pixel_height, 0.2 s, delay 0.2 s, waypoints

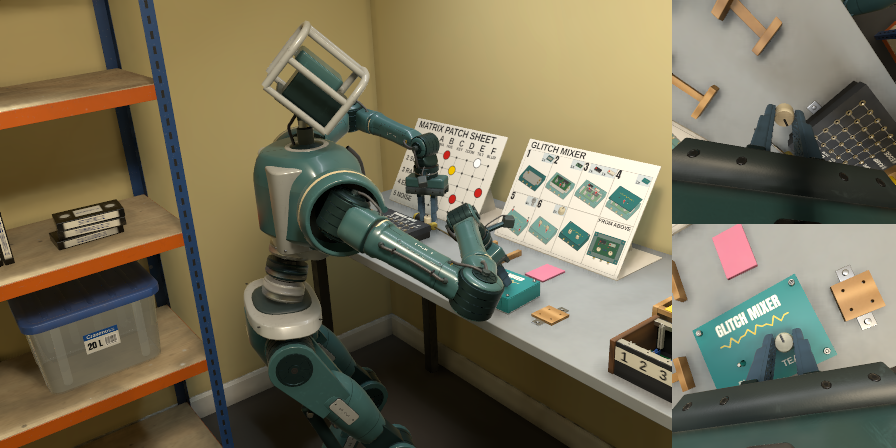R 332 764 1488, 47 86 21, 39 2 -92, 23. L 196 717 1811, 0 100 0, -89 0 45, 23. Base. Camera 828, -3 37 93, 100 9 0

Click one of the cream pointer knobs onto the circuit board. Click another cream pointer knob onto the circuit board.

R501278063500500500477 L427216112500500500478 B500500501
